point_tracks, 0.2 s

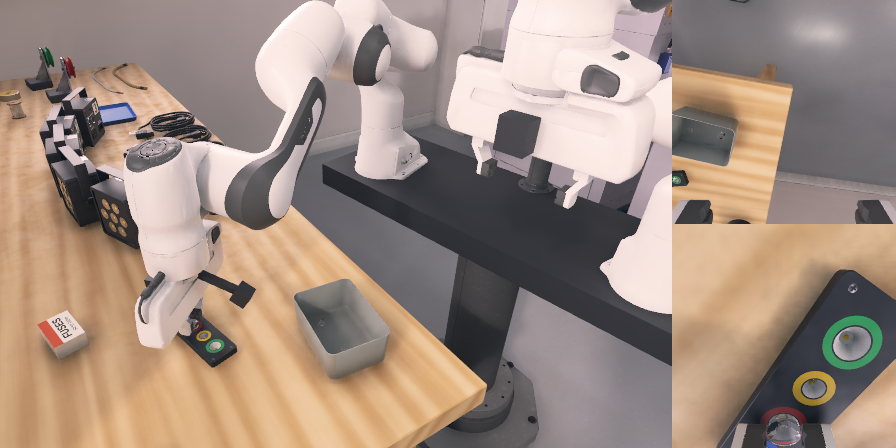R -225 147 749, 0 84 54, -21 53 -82, 19. L 206 -49 525, 0 84 54, 67 40 -63, 80. Camera 553, 0 -84 -54
0: (176.3, 255.4, 0.684)
1: (195.8, 309.1, 0.765)
2: (184.2, 326.6, 0.732)
10: (550.0, 65.5, 0.460)
11: (568.8, 194.3, 0.493)
12: (484.3, 163.1, 0.556)

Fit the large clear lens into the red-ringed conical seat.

0: (176.7, 256.8, 0.685)
1: (195.7, 311.0, 0.765)
2: (185.0, 327.2, 0.735)
10: (550.2, 65.5, 0.460)
11: (569.0, 194.3, 0.493)
12: (484.5, 163.1, 0.556)
